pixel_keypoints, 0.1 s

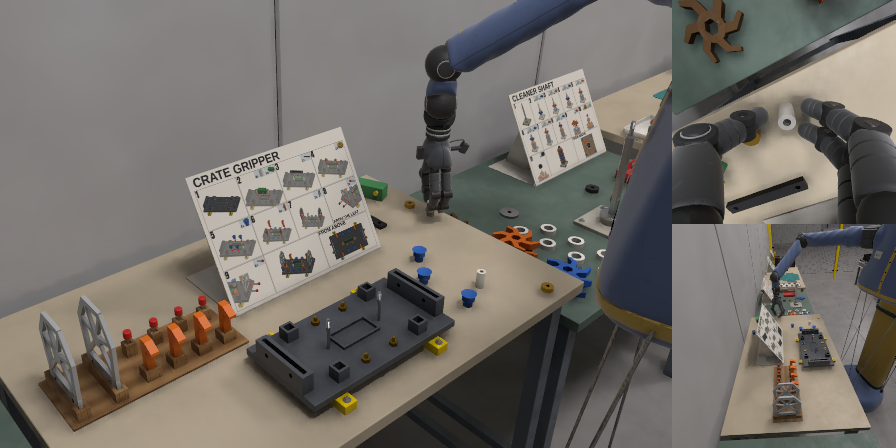R 245 -60 1861, -2 87 49, 21 49 -85, 35, tips 0 -30 176, 15 28 178, -15 28 178. Base. Camera 919, 1 -86 -50

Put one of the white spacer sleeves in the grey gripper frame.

R597401500590458498596470502t500504500i500496500m500496500 B500500500
